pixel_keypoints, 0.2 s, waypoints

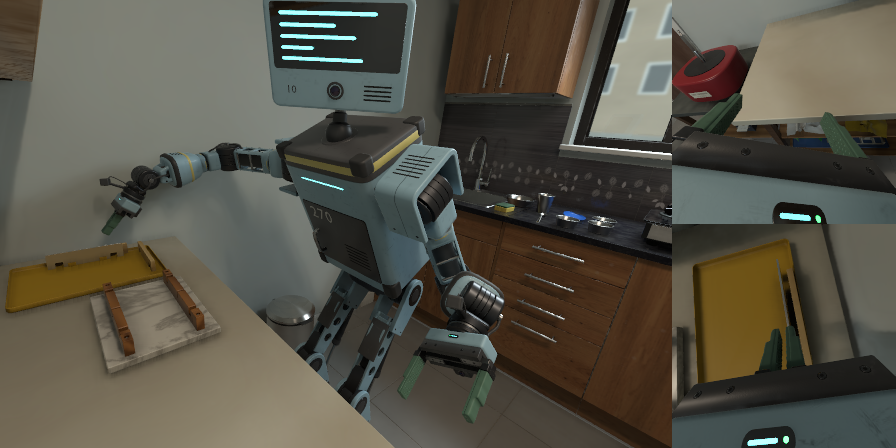R -744 20 1040, -50 85 -16, -68 -27 68, 8. L 156 277 505, -59 58 -57, -61 14 78, 110. Base. Camera 1300, 7 -95 -31

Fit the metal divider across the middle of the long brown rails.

R293465502272514499269509505 L624671500 B500500500
